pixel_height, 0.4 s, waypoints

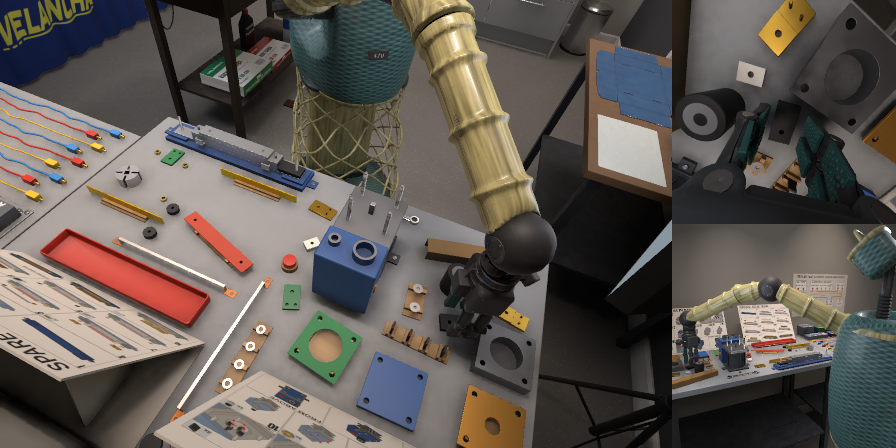R 279 629 301, 0 100 0, -11 0 -99, 46. Base. Camera 668, 6 78 62, 100 -8 0

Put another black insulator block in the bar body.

R457320019 B500500500
